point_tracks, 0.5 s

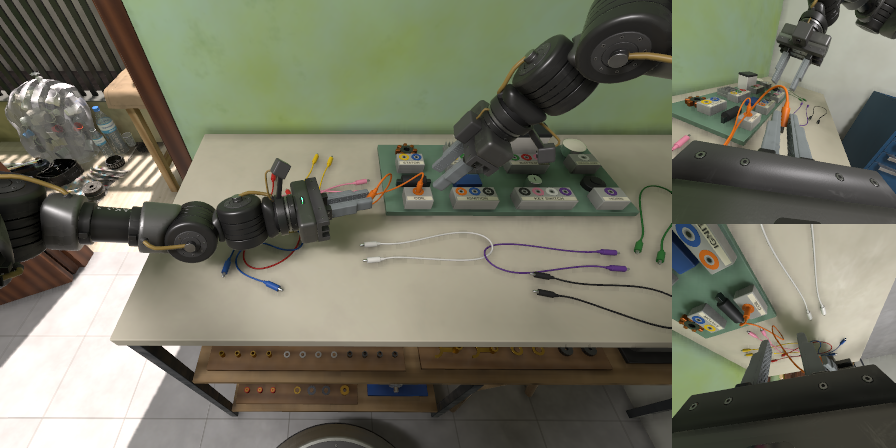R 187 -89 561, -45 48 76, -15 79 -59, 36. L 48 -43 555, 97 -19 15, 24 72 -65, 10. Base. Camera 535, 0 -64 -77
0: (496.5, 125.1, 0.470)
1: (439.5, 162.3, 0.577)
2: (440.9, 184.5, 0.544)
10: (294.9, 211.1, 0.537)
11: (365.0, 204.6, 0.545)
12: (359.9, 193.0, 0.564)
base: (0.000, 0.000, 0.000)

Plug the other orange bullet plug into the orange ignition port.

0: (490.1, 163.0, 0.422)
1: (427.2, 184.4, 0.533)
2: (416.5, 206.0, 0.501)
10: (314.9, 215.4, 0.555)
11: (382.1, 199.5, 0.545)
12: (378.7, 191.6, 0.557)
base: (0.000, 0.000, 0.001)
